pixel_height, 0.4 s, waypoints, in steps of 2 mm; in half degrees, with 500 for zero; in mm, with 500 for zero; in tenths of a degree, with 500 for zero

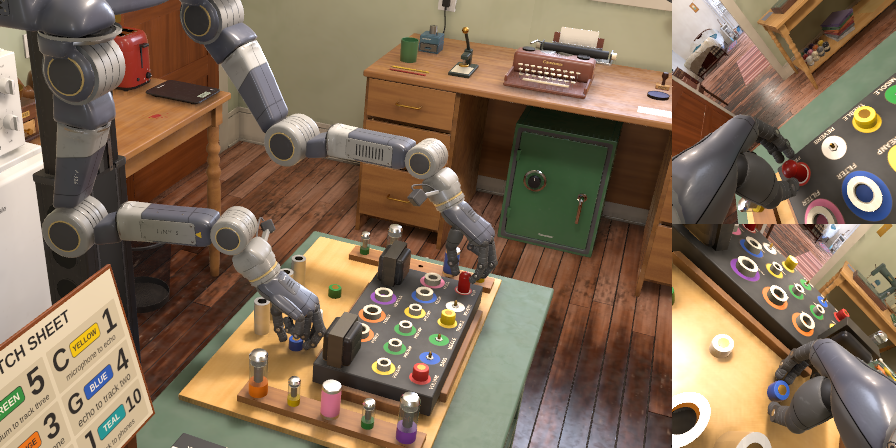R -22 881 1242, 0 100 0, 97 0 -24, 31, tips 15 24 124, 24 69 126, 6 70 125, -10 40 66, -21 39 60. L 302 816 1392, 1 100 -4, -88 2 48, 25, tips 13 -25 125, 24 -63 126, 6 -65 125, -10 -43 56, -22 -41 51. Base. Camera 1754, 3 46 89, 100 -6 0

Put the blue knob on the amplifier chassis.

R295338434500500500487t500506500i500490500m500492500r500500499l499500499 L444243495502494500515t501505500i500489500m500492500r500502507l501502507 B500500500
